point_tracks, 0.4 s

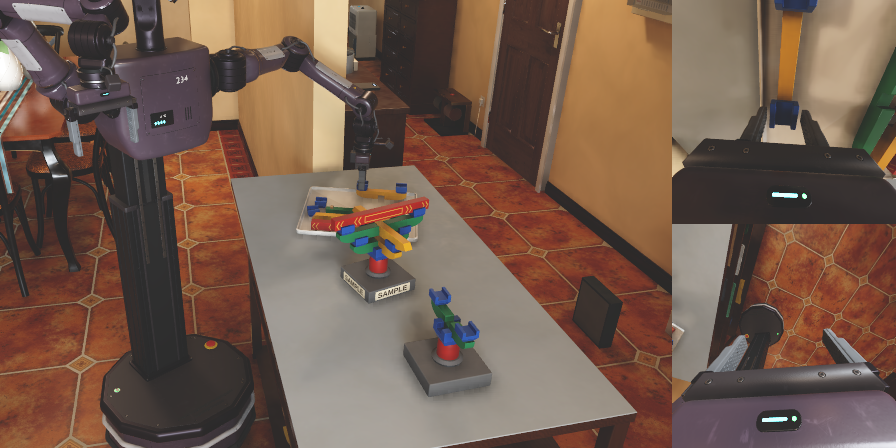R -467 -166 1336, -2 89 46, -73 30 -61, 110. L 91 -143 2268, -2 89 46, -12 46 -88, 48. Base. Camera 977, 2 -89 -46
0: (97.2, 83.8, 1.280)
1: (135.2, 134.6, 1.375)
2: (75.0, 149.2, 1.296)
10: (362.7, 149.3, 2.213)
11: (360.4, 185.8, 2.238)
12: (362.1, 177.9, 2.298)
base: (0.000, 0.000, 0.000)

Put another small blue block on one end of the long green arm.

0: (97.8, 83.8, 1.280)
1: (135.8, 134.7, 1.376)
2: (75.6, 149.2, 1.296)
10: (360.0, 143.8, 2.197)
11: (357.7, 180.7, 2.222)
12: (359.5, 172.8, 2.282)
